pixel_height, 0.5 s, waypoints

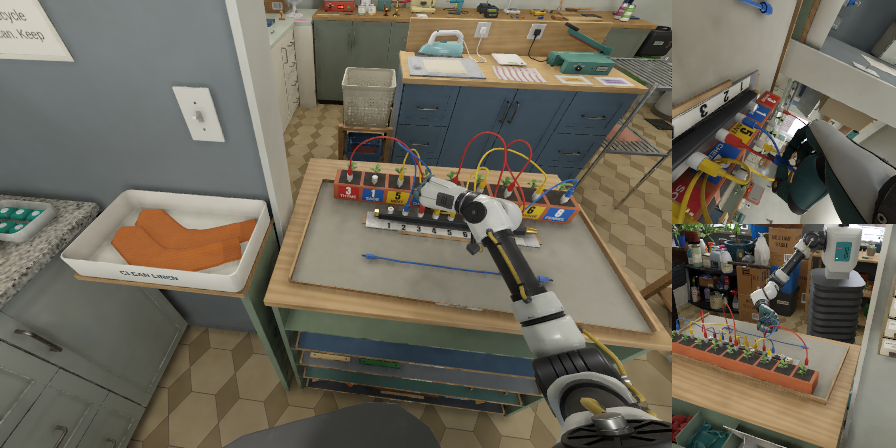R 257 492 616, 10 29 95, -100 2 9, 1, tips 19 35 106, 18 58 108, 7 45 63, -10 43 56, -22 42 51. Base. Head -13 45. Camera 644, 0 72 69, 100 0 0

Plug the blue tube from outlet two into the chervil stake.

R429170147510498496499t502522486i505479486m500499501r500500500l500500500 B500500500 E500500
